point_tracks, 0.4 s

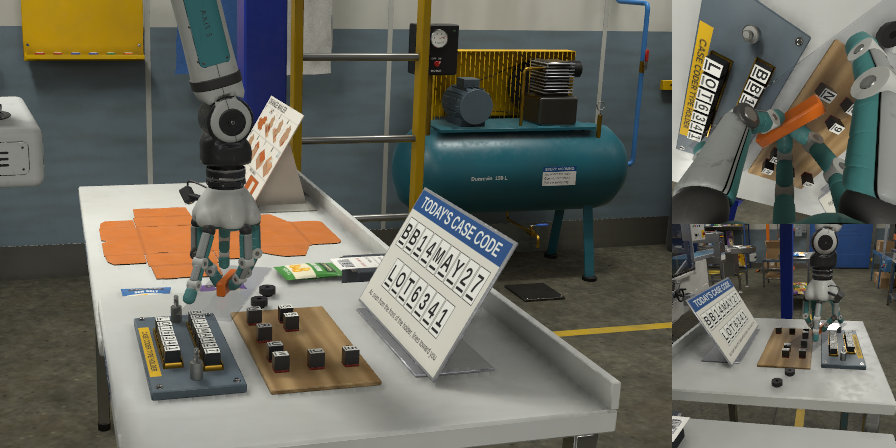R -169 86 1565, -2 97 25, 99 6 -16, 10, tips 0 -12 145, 89 -29 145, 8 11 145, -7 11 145, -94 -30 144. Base. Camera 563, 2 -97 -25
0: (225.2, 203.3, 1.535)
1: (216.3, 278.0, 1.568)
2: (235.2, 279.3, 1.563)
3: (0.000, -0.012, 0.145)
4: (0.089, -0.029, 0.145)
5: (0.008, 0.011, 0.145)
6: (-0.007, 0.011, 0.145)
7: (-0.094, -0.030, 0.144)
base: (0.000, 0.000, 0.000)

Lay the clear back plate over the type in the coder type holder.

0: (191.2, 212.2, 1.466)
1: (182.8, 291.3, 1.493)
2: (202.2, 290.6, 1.498)
3: (0.000, 0.015, 0.126)
4: (0.090, -0.030, 0.145)
5: (-0.001, -0.012, 0.129)
6: (0.002, -0.012, 0.128)
7: (-0.099, -0.032, 0.140)
